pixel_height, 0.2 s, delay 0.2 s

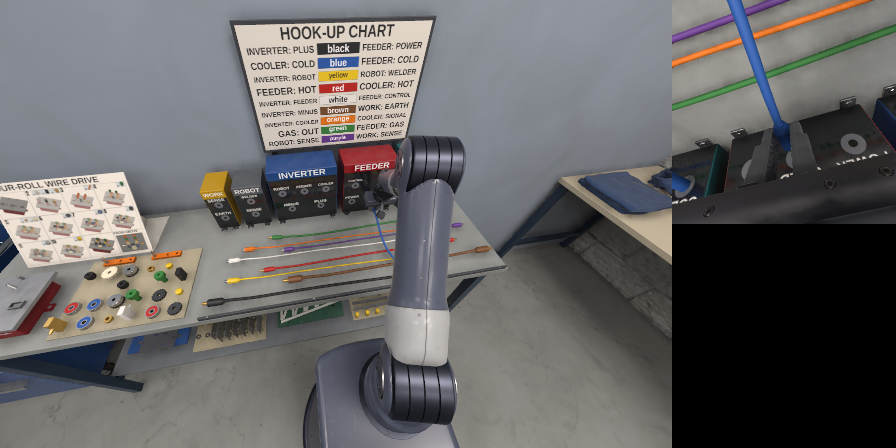R 155 641 668, -7 91 41, -99 0 -17, 16. Base. Head -8 48. Camera 718, 0 74 67, 100 0 0

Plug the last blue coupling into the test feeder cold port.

R372206077500500500485 B500500500
